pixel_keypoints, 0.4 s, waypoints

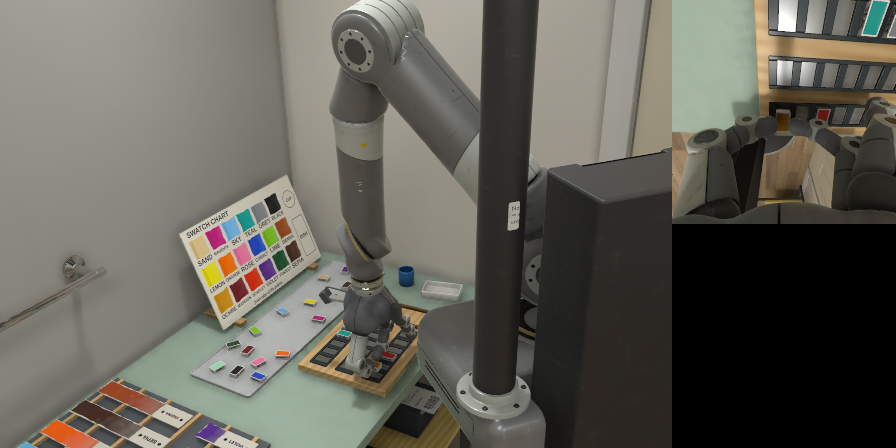R 73 272 1314, 8 88 46, 50 -44 75, 11, tips 0 -20 158, 30 111 168, 0 15 160, -30 111 167. Base. Camera 843, -6 -91 -41

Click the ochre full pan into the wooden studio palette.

R533633501534712504540703497t500502499i500500500m500498499r500500500
